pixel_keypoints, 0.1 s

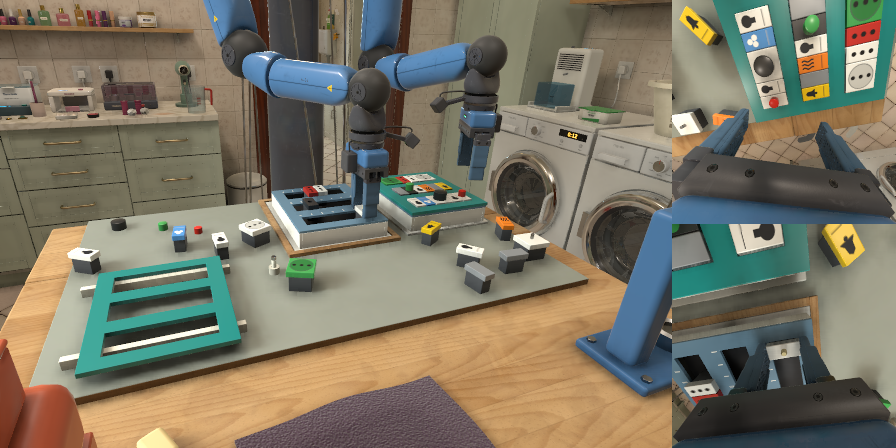R 56 -34 846, -2 91 41, 35 39 -85, 43. L 289 -123 919, -2 91 42, 3 -41 91, 94. Base. Camera 386, 2 -91 -41

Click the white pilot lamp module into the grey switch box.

R530386501519464508534484493 L641330498626404498640427498 B500500500
